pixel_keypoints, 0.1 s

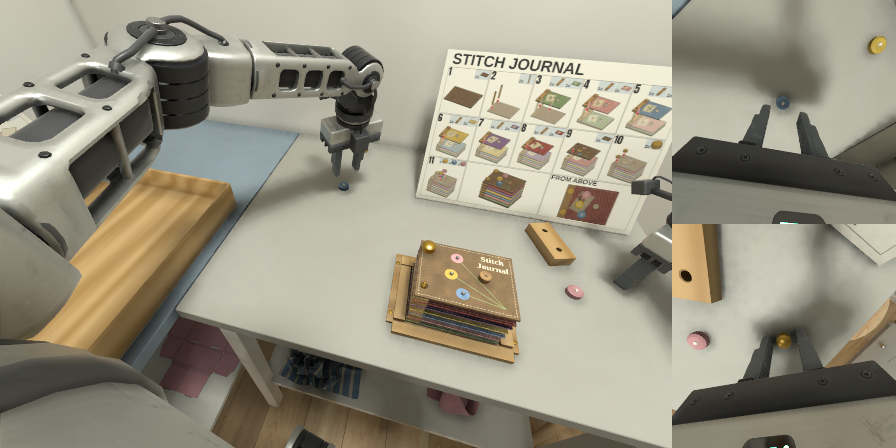R 512 91 505, 0 69 72, 90 -32 30, 34. L 23 -126 642, -7 57 82, 90 -32 30, 38. Base. Head 25 46. Camera 439, 0 -70 -72

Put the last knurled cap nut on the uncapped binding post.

R851507500787583506799571494 B500500500
